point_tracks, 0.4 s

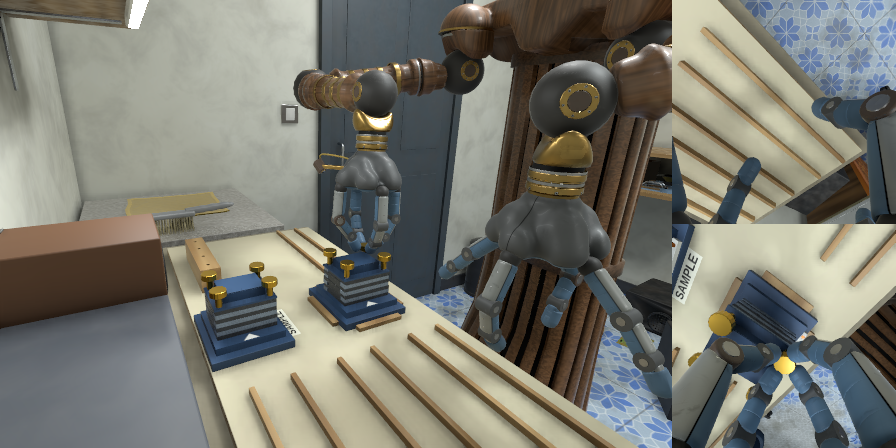R 58 37 756, -5 98 21, 94 -3 34, 19, tips 0 -18 179, 19 -1 178, 1 20 179, -19 3 179. L 250 135 500, -2 95 31, 87 -13 47, 88, tips 0 54 179, 146 0 158, 0 -54 179, -146 0 157. Camera 391, 2 -95 -31
0: (368.1, 181.2, 0.730)
1: (355.1, 241.9, 0.749)
2: (373.0, 241.0, 0.762)
3: (0.000, -0.018, 0.179)
4: (0.019, -0.001, 0.178)
5: (0.001, 0.020, 0.179)
6: (-0.019, 0.003, 0.179)
10: (541.9, 239.9, 0.463)
11: (549.3, 315.0, 0.526)
12: (497.0, 336.4, 0.475)
13: (0.000, 0.054, 0.179)
14: (0.146, 0.000, 0.158)
15: (0.000, -0.054, 0.179)
16: (-0.146, 0.000, 0.157)

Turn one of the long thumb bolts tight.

0: (368.2, 181.1, 0.730)
1: (358.4, 240.5, 0.760)
2: (370.0, 242.3, 0.751)
3: (0.000, -0.007, 0.173)
4: (0.002, 0.001, 0.169)
5: (-0.001, 0.003, 0.169)
6: (-0.001, -0.002, 0.169)
10: (541.7, 239.8, 0.463)
11: (549.1, 315.0, 0.526)
12: (496.9, 336.3, 0.475)
13: (0.000, 0.055, 0.179)
14: (0.146, 0.000, 0.157)
16: (-0.146, 0.000, 0.158)
